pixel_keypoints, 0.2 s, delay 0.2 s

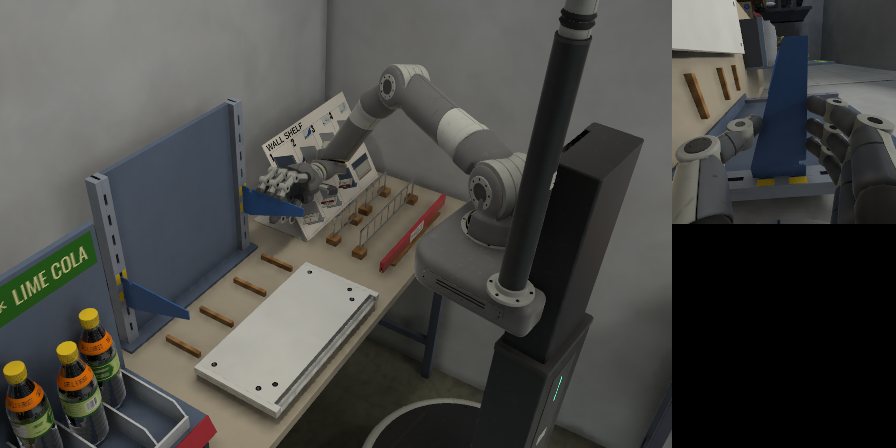R -158 -50 1713, -52 46 -72, -5 -86 -51, 52, tips 0 -39 176, 30 34 178, 0 37 178, -30 41 178. Base. Camera 1159, 3 -81 -59

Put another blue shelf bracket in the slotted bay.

R464446504438490502437461506t500525493i500489498m500486497r500483497 B500500500
